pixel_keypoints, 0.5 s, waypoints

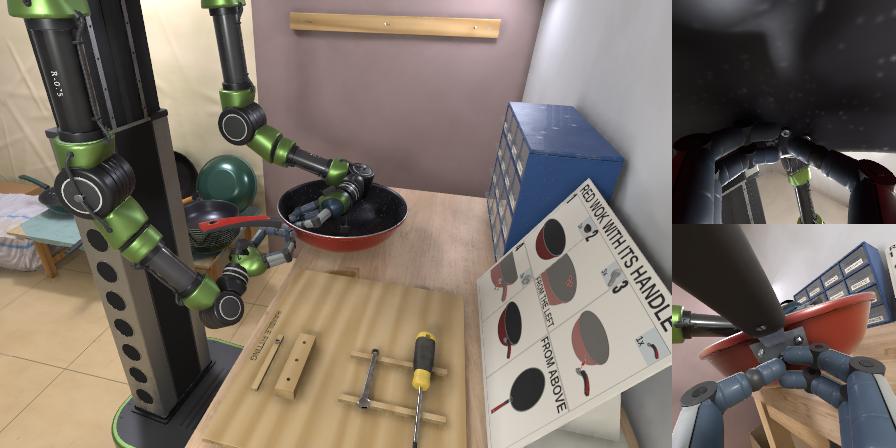R -107 22 998, 80 -53 28, 59 60 -54, 0, tips 0 -7 130, 12 9 131, -12 2 128. L -102 7 994, -84 48 -25, 38 18 -91, 5, tips 0 11 129, 12 -13 130, -12 -9 129. Base. Camera 1439, 2 -87 -49

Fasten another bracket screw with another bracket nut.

R411555500t500506497i500489493m500499499 L497465506462512504454497487t500501501i500501500m500497501 B500500500
